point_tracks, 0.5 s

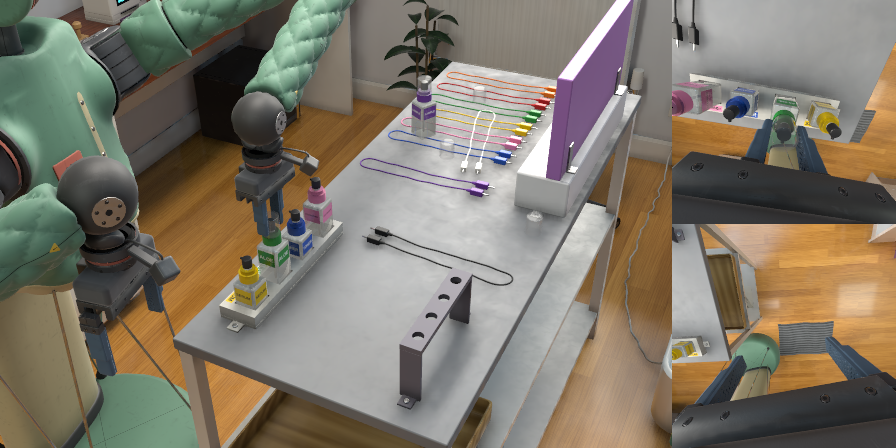R -258 137 1057, 4 82 58, -32 56 -76, 110. L -117 -2 1488, 4 81 58, -53 51 -68, 32. Base. Camera 998, -4 -82 -58
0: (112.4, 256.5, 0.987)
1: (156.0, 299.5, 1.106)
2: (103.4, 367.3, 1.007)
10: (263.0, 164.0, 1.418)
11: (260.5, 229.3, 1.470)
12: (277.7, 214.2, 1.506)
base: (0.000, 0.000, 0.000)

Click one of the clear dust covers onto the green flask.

0: (112.2, 256.4, 0.988)
1: (155.8, 299.4, 1.107)
2: (103.2, 367.2, 1.007)
10: (263.4, 166.8, 1.421)
11: (258.9, 233.6, 1.469)
12: (280.0, 215.1, 1.513)
